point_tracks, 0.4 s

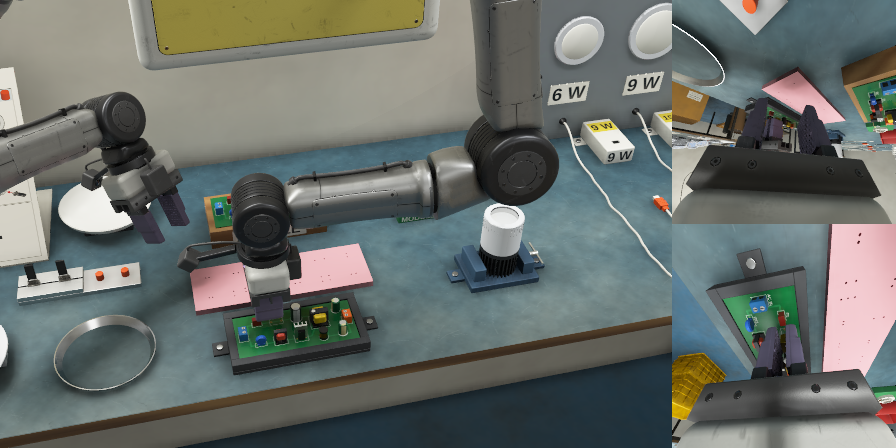R -96 116 1167, 1 77 64, -23 -62 75, 9. L -252 4 1224, 37 86 36, 60 -51 62, 40. Base. Camera 1703, 0 -77 -64
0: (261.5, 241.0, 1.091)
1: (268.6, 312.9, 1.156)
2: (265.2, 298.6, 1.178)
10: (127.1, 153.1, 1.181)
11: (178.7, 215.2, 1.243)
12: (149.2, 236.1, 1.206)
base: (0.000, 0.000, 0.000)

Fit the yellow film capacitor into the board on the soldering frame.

0: (262.0, 242.9, 1.093)
1: (268.3, 312.2, 1.162)
2: (265.9, 302.3, 1.177)
10: (127.5, 153.3, 1.182)
11: (179.1, 215.4, 1.243)
12: (149.6, 236.3, 1.206)
